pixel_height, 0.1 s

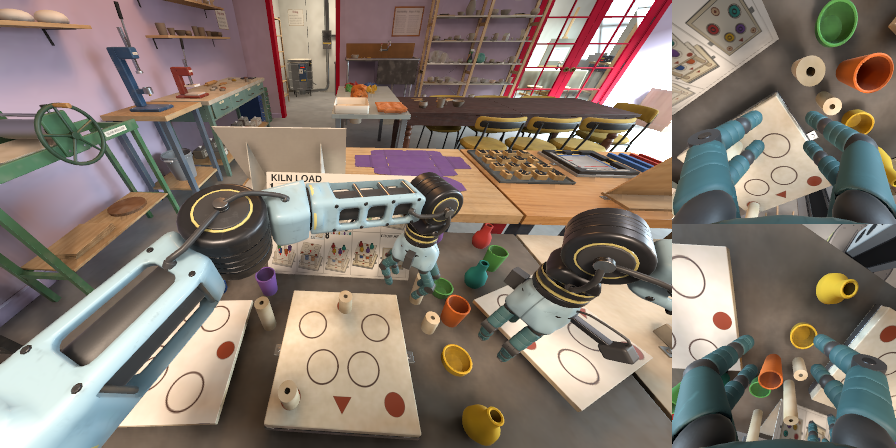R 304 400 182, 0 100 0, -91 0 -42, 61, tips 19 -39 131, 19 39 131, -19 38 131, -19 -39 131. L 156 420 310, -1 100 0, 81 1 -58, 44, tips 19 30 131, 19 -30 131, -19 -30 131, -19 30 131. Base. Camera 551, 0 63 77, 100 0 0

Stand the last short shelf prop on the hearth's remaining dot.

R508334151500500500501t500500500i500500500m500500500r500500500 L404280131500500500501t500500500i500500501m500500501r500500501 B500525438
